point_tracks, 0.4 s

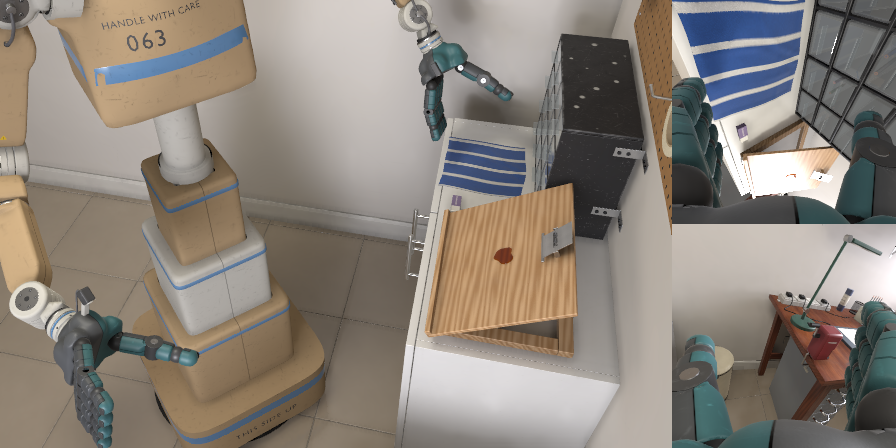R -317 268 1071, 82 46 -34, -53 37 -76, 156, tips 0 -96 181, 43 93 184, 14 93 184, -14 93 184, -43 93 184. L 332 -285 1617, 54 81 24, 78 -37 -51, 156, tips 0 97 180, 43 -93 183, 14 -93 183, -14 -93 183, -43 -93 183. Camera 1920, -1 -70 -71
0: (93.3, 346.8, 1.112)
1: (181.3, 356.5, 1.138)
2: (100.7, 416.7, 1.003)
3: (0.000, -0.096, 0.181)
4: (0.043, 0.093, 0.184)
5: (0.014, 0.093, 0.184)
6: (-0.014, 0.093, 0.184)
7: (-0.043, 0.093, 0.184)
10: (444.1, 67.3, 1.589)
11: (500.0, 92.4, 1.572)
12: (437.6, 124.6, 1.662)
13: (0.000, 0.097, 0.180)
14: (0.043, -0.093, 0.183)
15: (0.014, -0.093, 0.183)
16: (-0.014, -0.093, 0.183)
17: (-0.043, -0.093, 0.183)

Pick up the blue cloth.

0: (93.3, 347.0, 1.112)
1: (181.3, 356.6, 1.138)
2: (100.6, 416.9, 1.003)
10: (444.9, 62.9, 1.601)
11: (501.4, 85.3, 1.591)
12: (440.1, 119.3, 1.678)
